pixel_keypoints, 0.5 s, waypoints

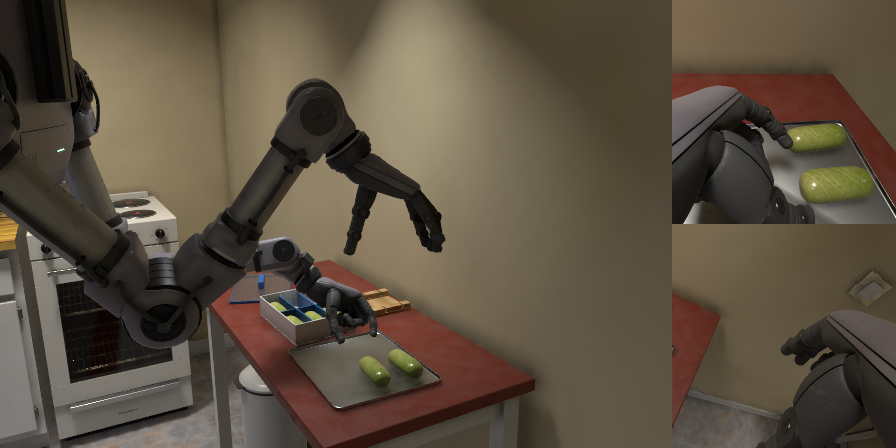R 78 29 804, 3 98 22, 98 -7 18, 96, tips 15 -12 123, 26 105 124, 5 106 125, -16 106 122, -40 102 103. L 41 225 1135, 28 85 -44, -88 5 -48, 37, tips 15 -11 125, 24 -82 126, 5 -43 75, -11 -40 66, -27 -38 59. Base. Camera 553, -2 -97 -23

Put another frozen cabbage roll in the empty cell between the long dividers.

R552404500514533500591524501 L511603485516686479543679482t500499500i500500500m500500499r500499499l500500500 B500500500
